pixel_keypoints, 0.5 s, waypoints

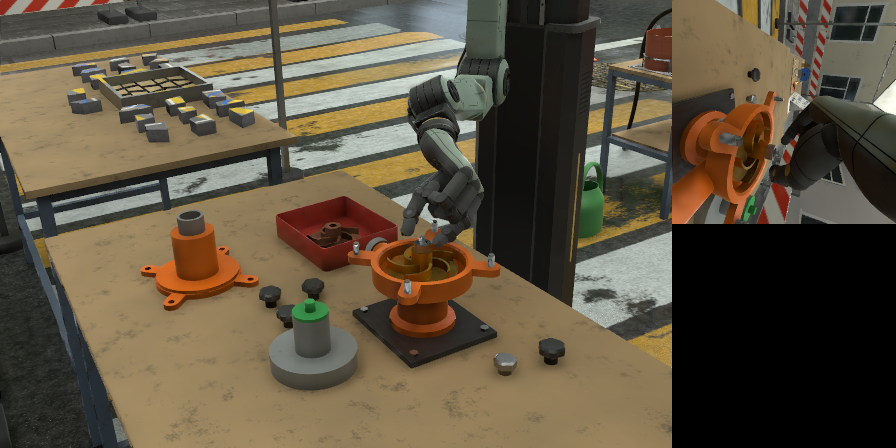R 136 11 1164, -54 79 -29, 70 24 -67, 24, tips 19 26 148, 20 86 150, 8 52 89, -13 49 79. Base. Camera 1440, -5 -91 -41

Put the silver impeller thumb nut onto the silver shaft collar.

R628369464584470484602478484t500500500i500500500m500500500r500500500
